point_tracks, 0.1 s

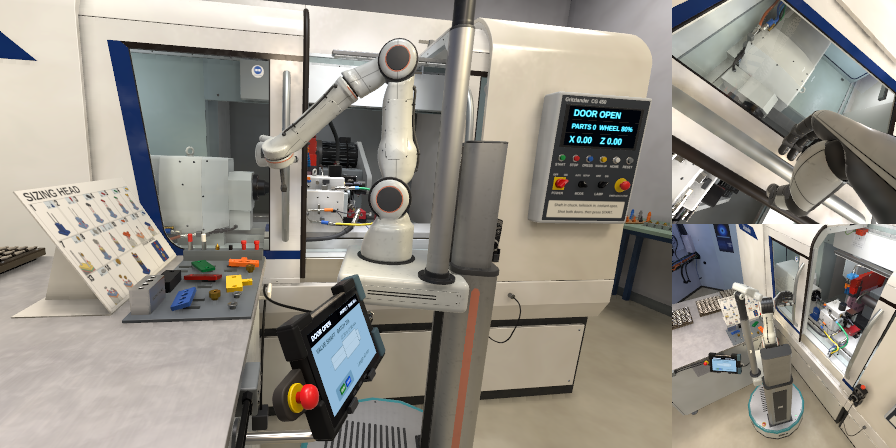R -196 -252 1259, 39 -17 91, -92 -11 37, 56, tips 21 28 176, 30 105 178, 6 105 178, -18 106 173, -39 109 155. Base. Camera 1273, 4 -98 -20
0: (266.4, 157.7, 1.151)
1: (292.9, 158.4, 1.245)
2: (275.9, 157.7, 1.274)
3: (0.021, 0.028, 0.176)
4: (0.030, 0.105, 0.178)
5: (0.006, 0.105, 0.178)
6: (-0.018, 0.106, 0.173)
7: (-0.039, 0.109, 0.155)
base: (0.000, 0.000, 0.000)

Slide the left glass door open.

0: (270.6, 157.8, 1.172)
1: (296.1, 158.7, 1.268)
2: (279.2, 157.9, 1.295)
